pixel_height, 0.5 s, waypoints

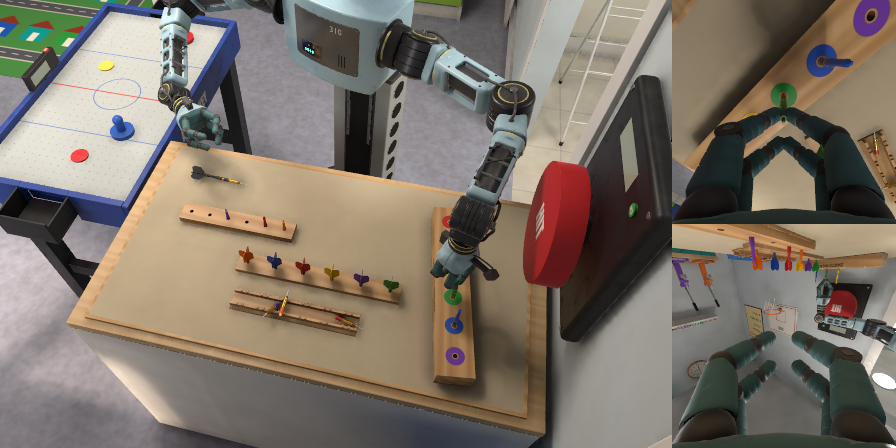R -321 982 976, 57 -8 -82, 82 0 57, 15, tips 19 -16 131, 19 16 131, -19 16 131, -19 -16 131. L 249 1019 593, 0 100 1, -76 1 -65, 0, tips 19 7 131, 19 -9 131, -19 -5 130, -19 5 130. Base. Camera 1142, 0 81 58, 100 0 0

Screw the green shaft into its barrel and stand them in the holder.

R209137160501500501499t500500500i500500500m500500499r500500499 L460275120501640500499t500487494i500523487m500520488r500481488 B500500500
